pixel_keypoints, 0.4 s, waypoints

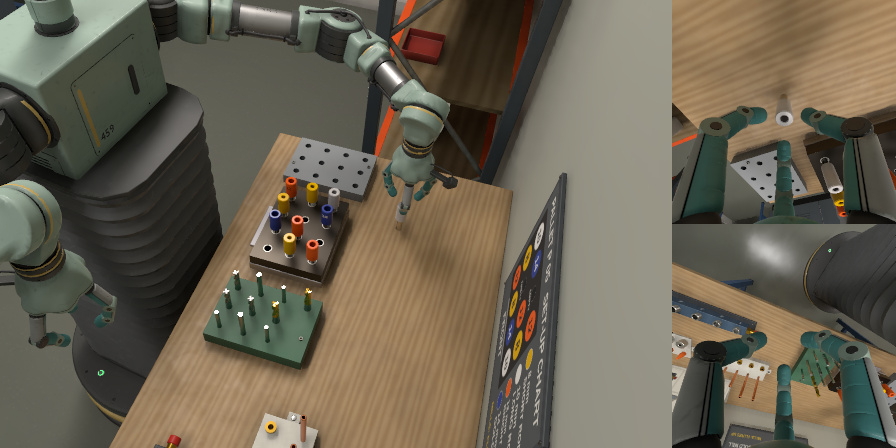R -377 142 836, -5 62 78, 41 -70 58, 45, tips 0 -31 146, 26 15 146, -26 15 146. L 151 -56 1247, -5 62 78, -17 76 -62, 45, tips 0 31 147, 27 -15 147, -26 -15 147. Base. Camera 1041, 5 -62 -78

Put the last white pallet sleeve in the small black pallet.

R215576500227672498258615501t500500500i500500500m500500500 L575408507566481508568451505t500495500i495503500m505503500 B500500500
